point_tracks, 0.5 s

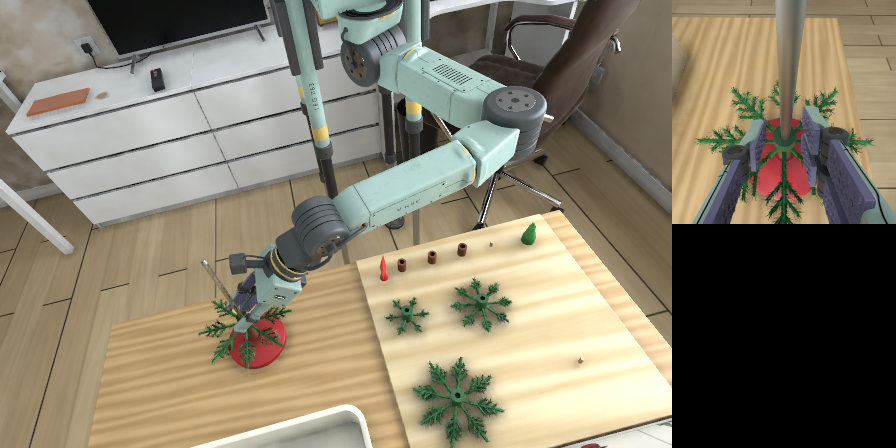R -165 158 705, -58 63 52, -20 -73 66, 33. Camera 718, -15 -64 -75
0: (276.0, 274.3, 0.643)
1: (242.6, 325.5, 0.688)
2: (241.3, 299.6, 0.722)

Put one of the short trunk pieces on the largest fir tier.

0: (291.5, 260.2, 0.624)
1: (256.0, 313.5, 0.670)
2: (254.2, 287.4, 0.704)
